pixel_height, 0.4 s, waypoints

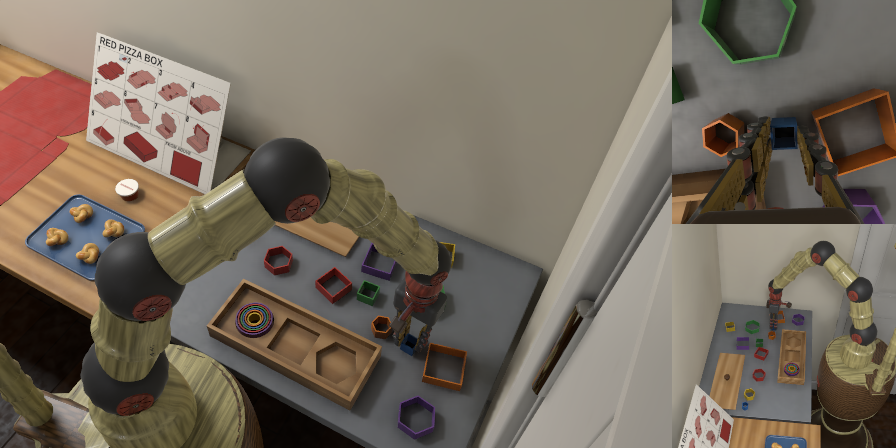R 165 1214 667, -1 100 -1, 82 1 -57, 29. Base. Camera 1253, 0 78 63, 100 0 0

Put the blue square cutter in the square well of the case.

R406326089500499500494 B500500500
